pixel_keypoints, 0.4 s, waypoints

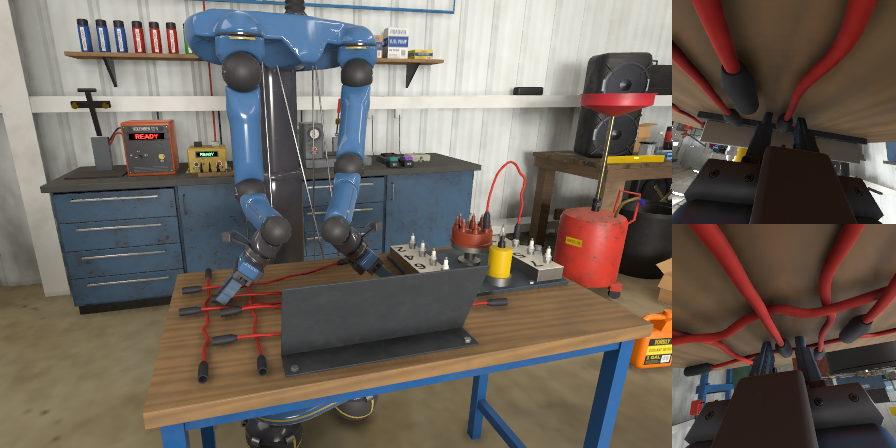R -294 187 1079, -64 76 11, 18 29 -94, 31. L 150 153 1182, 68 61 40, -28 -28 92, 31. Base. Camera 515, 0 -96 -30

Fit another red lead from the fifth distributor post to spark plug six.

R416553500388603487387608514 L523542500549577489552580513
